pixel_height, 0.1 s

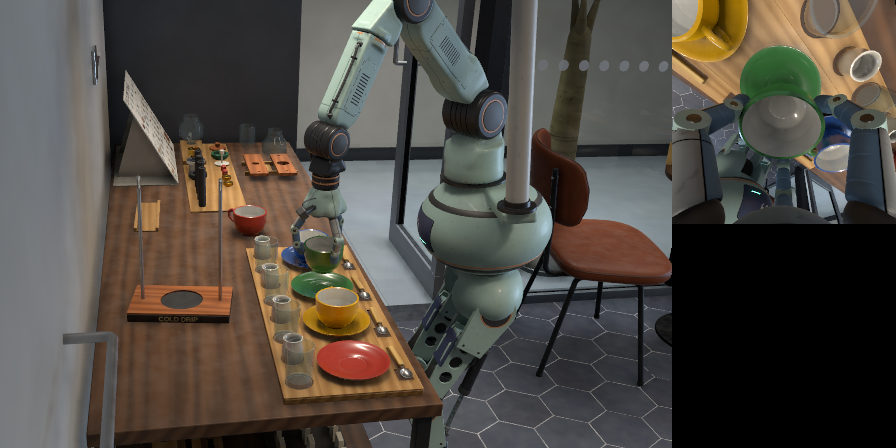R 10 721 1654, 1 100 2, -49 -1 87, 79, tips 0 -50 147, 40 22 146, -41 22 146. Base. Camera 834, 2 37 93, 100 -5 0

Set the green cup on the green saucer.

R322260087499499500485t500510499i483491497m517492497 B500500500
